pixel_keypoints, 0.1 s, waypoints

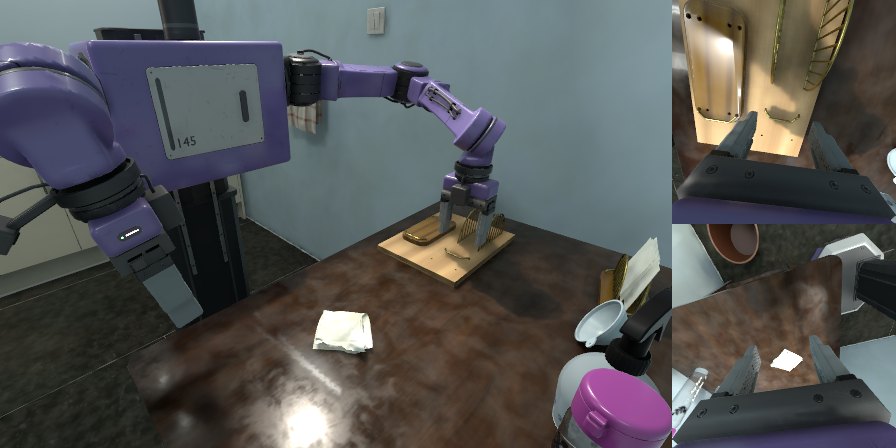R -181 77 385, 21 80 57, -60 -35 72, 69. L 269 18 729, 1 89 45, 68 32 -66, 72. Base. Camera 419, -1 -89 -45

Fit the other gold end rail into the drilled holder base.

R279470499352633502330573500 L630452519641540520603517519 B500500500
